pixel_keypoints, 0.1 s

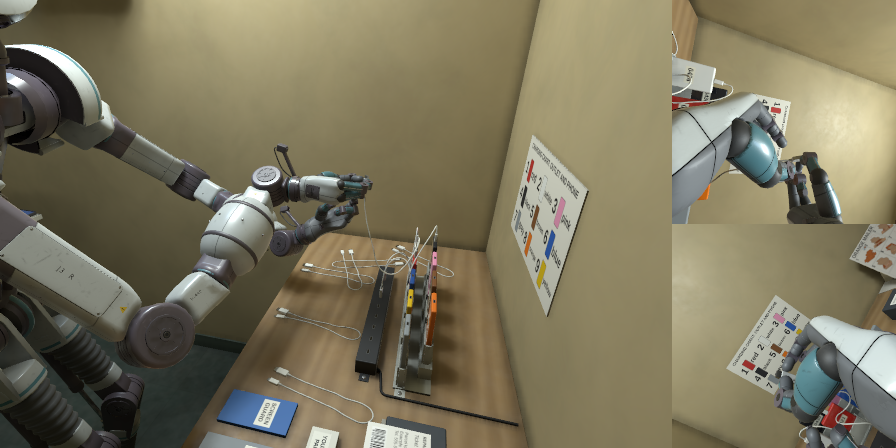R 78 -107 986, 89 -17 42, 45 39 -80, 2, tips 24 42 133, 27 73 136, 9 56 78. L 24 -66 1057, 33 -45 -83, -92 5 -39, 14, tips 21 -34 153, 23 -82 155, 9 -54 93. Base. Camera 718, 2 -90 -44

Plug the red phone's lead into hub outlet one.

R486453508526443504530445510t501508496i501492496m500500500 L498499476504461479518461482t500500500i500500499m499500500 B500500500
